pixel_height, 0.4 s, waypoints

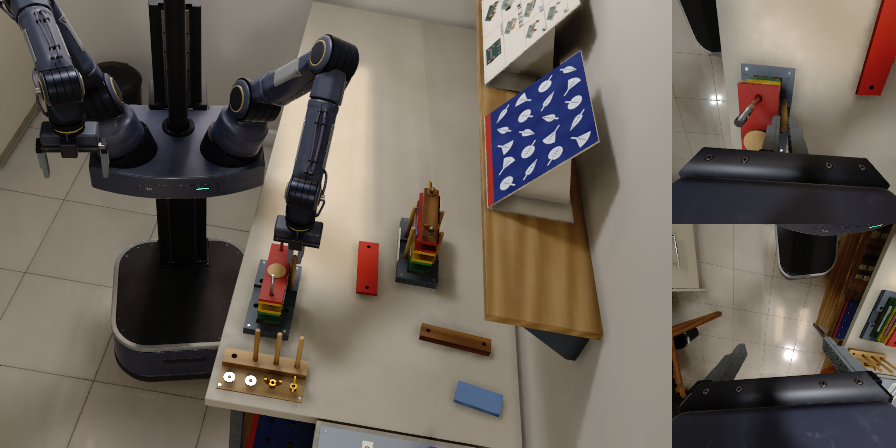R -416 1153 1183, 0 100 0, 99 0 15, 110. L 77 1397 1198, 0 100 0, 99 0 -12, 11. Base. Camera 1535, 9 72 68, 99 -13 0

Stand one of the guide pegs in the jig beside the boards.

R075170382 L294257136500500500489 B500500500
